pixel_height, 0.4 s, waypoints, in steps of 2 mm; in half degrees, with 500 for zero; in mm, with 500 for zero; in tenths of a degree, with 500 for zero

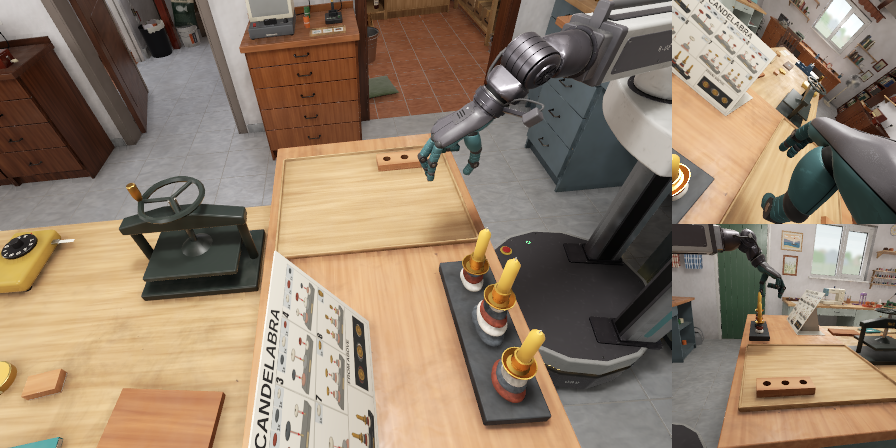R 182 480 585, 0 100 -1, -100 0 -5, 60, tips 15 10 122, 24 85 123, 6 85 123, -8 31 78, -18 32 70. Base. Camera 1532, -7 72 69, 100 9 0

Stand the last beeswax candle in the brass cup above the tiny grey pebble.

R444167527501500501501t500500500i500500500m500501500r500500499l500500501 B500500500
